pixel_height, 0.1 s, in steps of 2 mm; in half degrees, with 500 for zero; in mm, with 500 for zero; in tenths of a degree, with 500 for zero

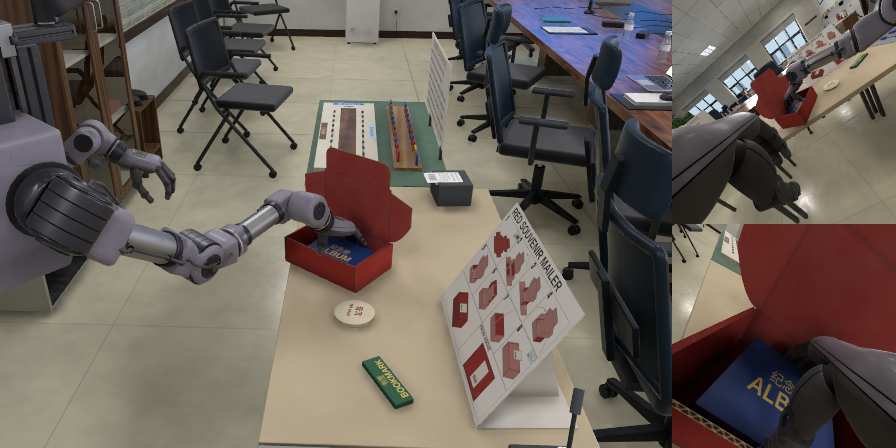R 9 846 1418, 6 99 9, 63 -11 77, 96, tips 15 -15 121, 26 111 122, 5 112 122, -16 110 121, -40 102 103. L -457 715 1474, 26 97 0, -97 26 -4, 32, tips 15 -23 125, 23 -70 125, 5 -70 125, -13 -71 122, -33 -71 109. Base. Camera 1664, 1 47 88, 100 -1 0

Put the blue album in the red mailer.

R335252408t499508501i500490503m500499500r500493502l500500500 L158195475500500500501t500500500i500500501m500500500r500500500l500500500 B500500500
